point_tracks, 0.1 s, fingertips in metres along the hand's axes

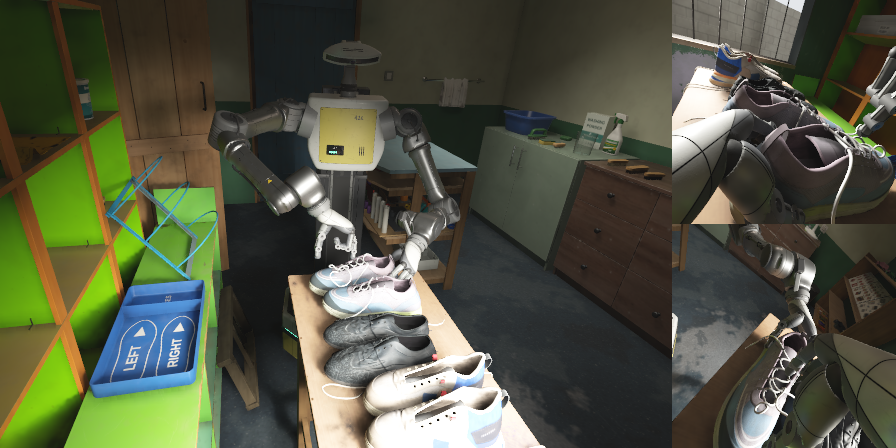R -1 86 1099, -11 93 36, 98 5 18, 58, tips 10 0 134, 16 102 135, 7 47 80, -11 43 71. L 132 161 1152, -80 58 17, -11 -41 90, 66, tips 12 -7 134, 28 -89 135, 9 -90 135, -10 -93 131. Base. Camera 869, 5 -90 -43
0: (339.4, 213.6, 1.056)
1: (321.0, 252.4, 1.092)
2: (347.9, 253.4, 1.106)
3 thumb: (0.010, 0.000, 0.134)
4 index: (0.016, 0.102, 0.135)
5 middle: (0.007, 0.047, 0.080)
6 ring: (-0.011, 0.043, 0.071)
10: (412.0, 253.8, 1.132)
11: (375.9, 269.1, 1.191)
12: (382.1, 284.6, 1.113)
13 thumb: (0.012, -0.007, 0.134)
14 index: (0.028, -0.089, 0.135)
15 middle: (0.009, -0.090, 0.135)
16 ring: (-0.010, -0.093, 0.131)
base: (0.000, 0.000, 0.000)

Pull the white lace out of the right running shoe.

0: (339.9, 219.5, 1.063)
1: (321.8, 257.9, 1.098)
2: (348.6, 258.8, 1.112)
4 index: (0.016, 0.101, 0.135)
5 middle: (0.007, 0.048, 0.080)
10: (412.6, 259.2, 1.140)
11: (377.3, 275.3, 1.193)
12: (382.4, 288.6, 1.130)
13 thumb: (0.017, -0.057, 0.122)
14 index: (0.023, -0.059, 0.129)
15 middle: (0.006, -0.071, 0.131)
16 ring: (-0.011, -0.086, 0.131)
